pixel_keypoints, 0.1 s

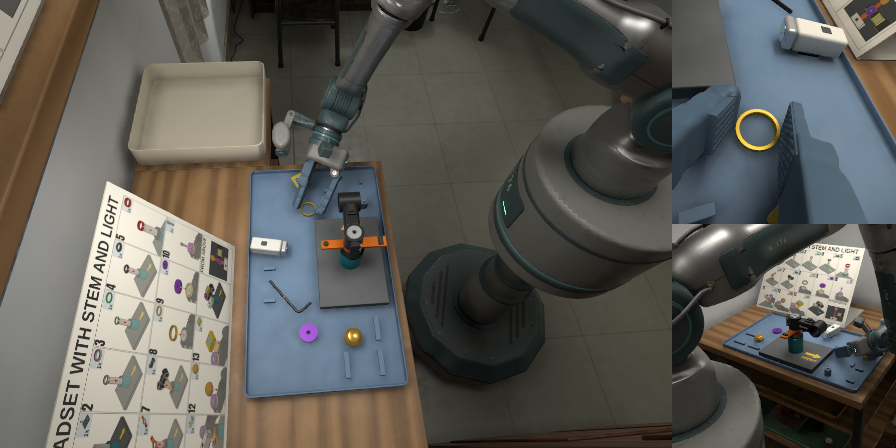R -80 -45 908, -37 92 13, -92 -39 9, 36. Camera 801, 3 -48 -88

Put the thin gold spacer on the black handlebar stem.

R483394501471474502456464500
